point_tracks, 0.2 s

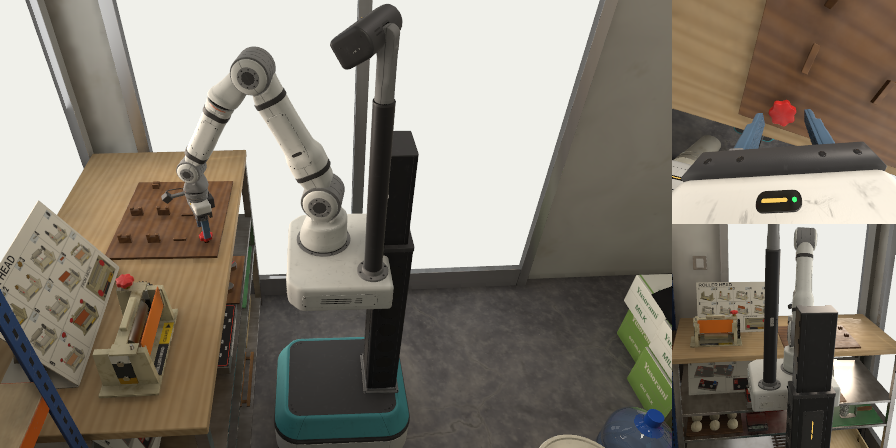R -418 15 1650, 0 79 61, -48 -53 69, 58. Base. Camera 1099, 1 -78 -62
0: (196.5, 196.5, 1.576)
1: (206.5, 234.5, 1.623)
2: (199.0, 221.2, 1.677)
base: (0.000, 0.000, 0.000)

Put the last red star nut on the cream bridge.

0: (196.5, 197.0, 1.577)
1: (206.5, 234.9, 1.624)
2: (199.0, 221.6, 1.677)
